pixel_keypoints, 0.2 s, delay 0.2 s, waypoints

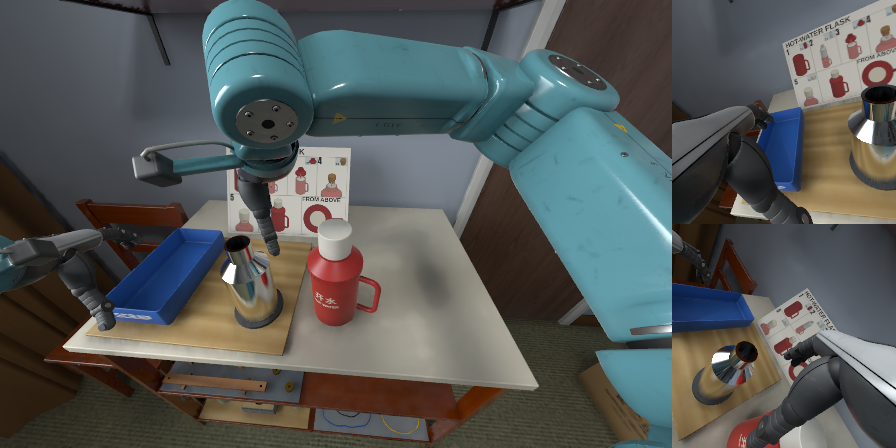R -109 -1 350, 0 79 61, -39 -56 73, 96, tips 15 -12 123, 21 106 124, 4 106 125. L -330 90 360, 25 66 71, 41 59 -70, 96, tips 15 36 106, 21 -130 107, 4 -130 108. Base. Head -20 37. Camera 513, 0 -79 -61

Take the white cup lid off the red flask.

R446385565464527553450467548 L267467518357566541352499521t499500501i500500500m500500500 B500500500 E500500
